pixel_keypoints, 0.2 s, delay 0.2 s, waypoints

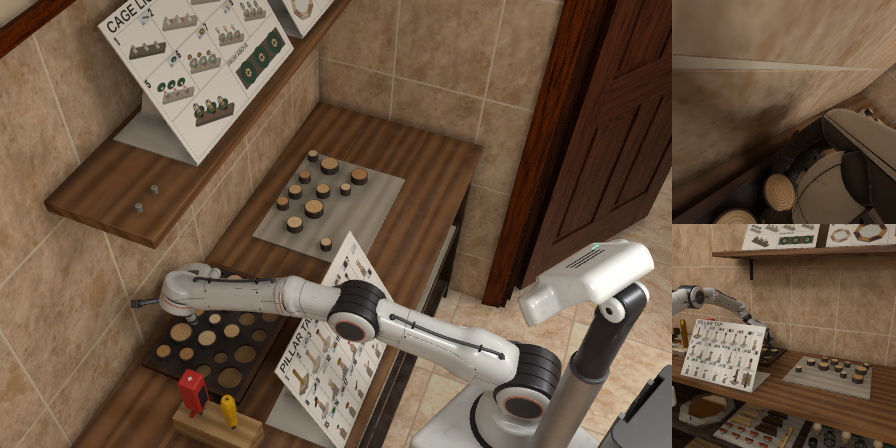R -366 216 1803, 0 65 76, -6 -76 65, 45, tips 21 31 177, 34 97 178, 9 98 178, -14 60 80, -31 59 72. Base. Camera 1523, 1 -67 -74

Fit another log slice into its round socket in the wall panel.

R351582500358640498360605501t500497500i500502500m500503500r500500500l501500500 B500500500
